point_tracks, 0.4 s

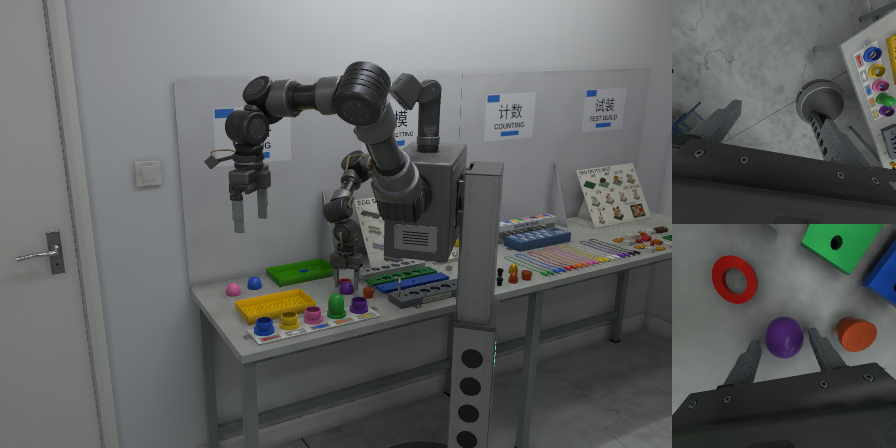R 38 223 2202, 1 96 28, 92 10 -37, 64. L -191 -9 1363, 1 96 28, 31 -27 91, 110. Base. Camera 1660, 0 -96 -28
0: (345.2, 253.1, 2.168)
1: (334.7, 282.6, 2.218)
2: (356.2, 285.8, 2.186)
10: (248.0, 166.7, 1.329)
11: (262.5, 211.8, 1.422)
12: (237.4, 227.0, 1.303)
base: (0.000, 0.000, 0.000)

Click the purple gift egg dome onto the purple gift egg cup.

0: (345.5, 253.8, 2.169)
1: (335.0, 283.4, 2.219)
2: (356.5, 286.5, 2.187)
10: (248.0, 166.8, 1.329)
11: (262.4, 212.0, 1.422)
12: (237.3, 227.2, 1.303)
